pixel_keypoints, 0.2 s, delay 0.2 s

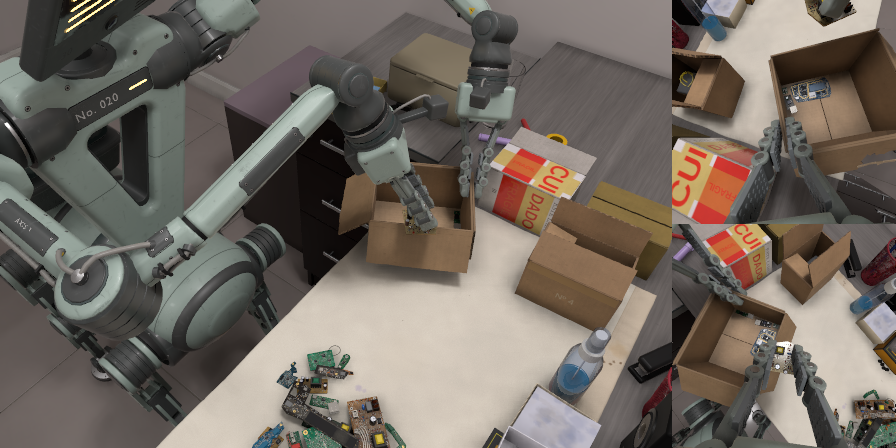R 124 -21 791, 48 57 66, 2 74 -67, 25. L 223 -63 918, -8 96 28, -99 -11 10, 8. Camera 724, 0 -67 -74

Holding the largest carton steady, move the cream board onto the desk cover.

R565487403598545417606580419 L645331500623440500643443499
